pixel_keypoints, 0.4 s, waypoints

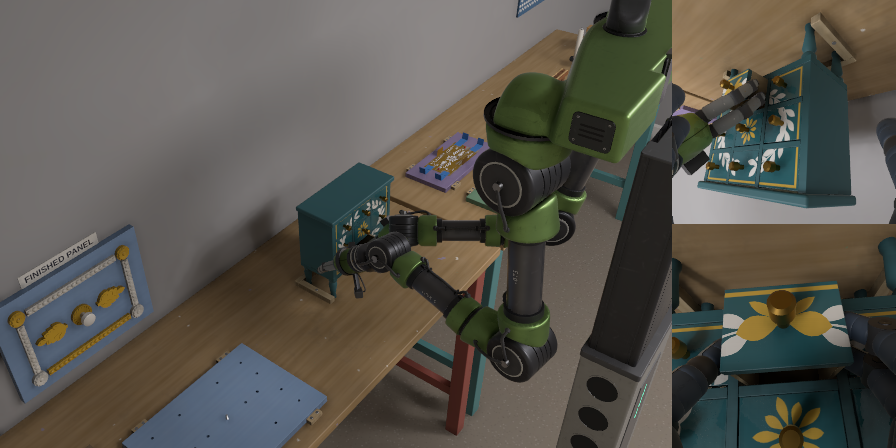R 94 64 1981, -51 37 78, -61 49 -63, 64, tips 0 -40 145, 12 42 147, -12 41 146. L 36 105 1769, -3 18 98, -100 7 -4, 126, tips 0 72 145, 12 -71 147, -12 -71 147. Base. Camera 1375, -2 -79 -61

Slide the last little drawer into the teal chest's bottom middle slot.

R558510499543521500523547498t500497500i500502500m500502500 L516554500482566500544560500t500500500i500499500m500500500 B500500500
